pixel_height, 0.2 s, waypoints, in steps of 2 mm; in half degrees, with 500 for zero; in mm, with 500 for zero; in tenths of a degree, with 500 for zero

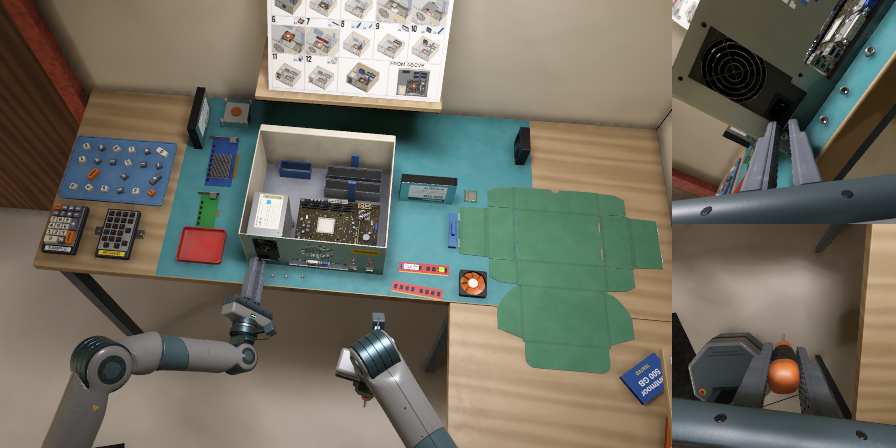R 52 1336 294, -1 100 0, 96 1 -29, 29. L -223 1525 659, 11 8 99, 63 76 -13, 14. Base. Camera 2401, -1 89 45, 100 1 0

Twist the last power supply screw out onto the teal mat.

R367387533500500500491 L256263438500500500486 B500500500
